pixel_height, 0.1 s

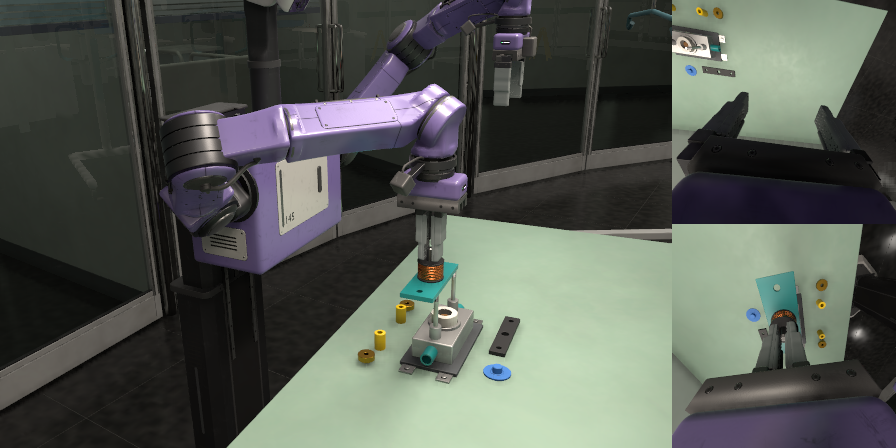R 137 388 925, 0 100 1, -90 0 44, 11. L 343 216 1314, 0 100 0, 47 0 88, 94. Base. Camera 609, -1 35 94, 100 3 0

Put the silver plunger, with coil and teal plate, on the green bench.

R414280199499500500489 L507094393 B500500500
